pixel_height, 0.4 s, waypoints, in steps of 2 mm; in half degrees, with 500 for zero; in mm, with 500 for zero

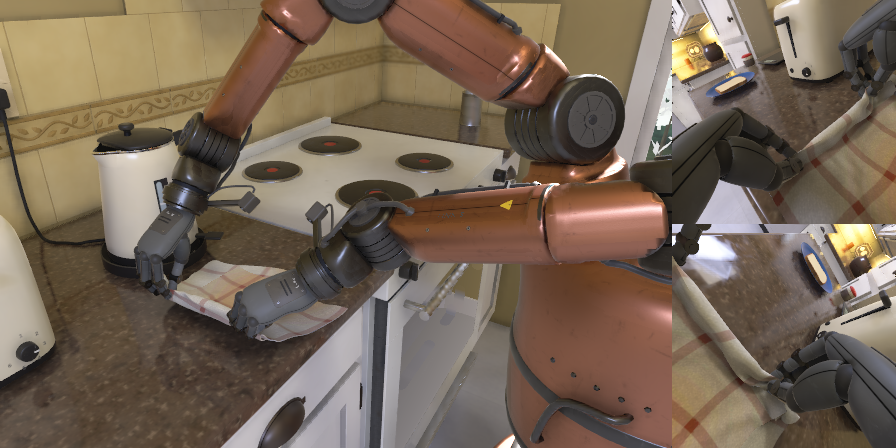R -237 389 595, -5 100 3, -53 -1 -85, 0, tips 12 37 103, 16 47 105, 3 44 104, -11 40 102. L -117 391 515, -43 84 34, 77 14 63, 0, tips 13 -34 103, 14 -47 104, 6 -38 53, -8 -37 46. Camera 1353, 0 43 90, 100 0 0

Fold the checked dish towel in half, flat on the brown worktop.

R151315470500500500500t503520490i501486494m501496498r500501500 L226355469495498506500t500492497i501507497m500500500r500501501
